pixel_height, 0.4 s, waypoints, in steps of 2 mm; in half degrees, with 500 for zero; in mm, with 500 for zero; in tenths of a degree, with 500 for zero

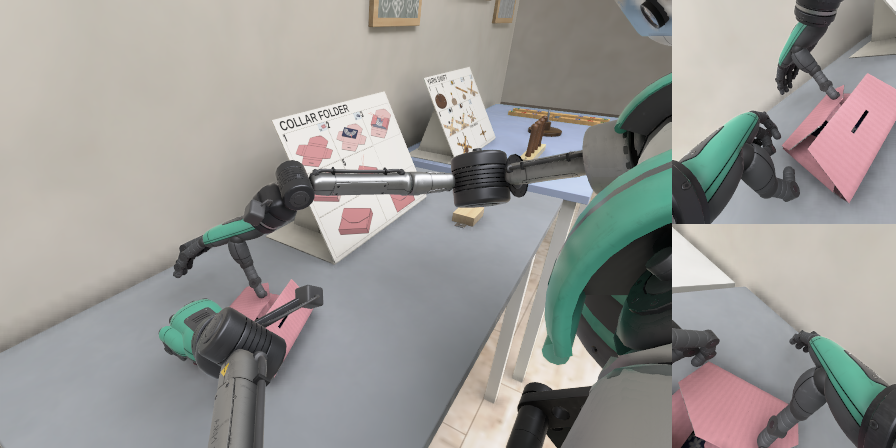R -195 410 567, -15 97 -18, -96 -10 26, 96, tips 15 -29 113, 21 122 113, 4 123 115, -13 123 111, -29 118 91. L -173 426 431, -15 94 31, 66 33 -68, 30, tips 16 -16 107, 16 -77 107, 6 -43 74, -10 -40 66, -21 -39 60. Base. Camera 1289, 0 46 89, 100 -1 0

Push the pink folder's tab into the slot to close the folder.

R218285440500500500499t500501501i500501500m500500500r500500501l500501500 L218346441508480498500t500500499i500500500m500500500r499500500l500499499 B500500500
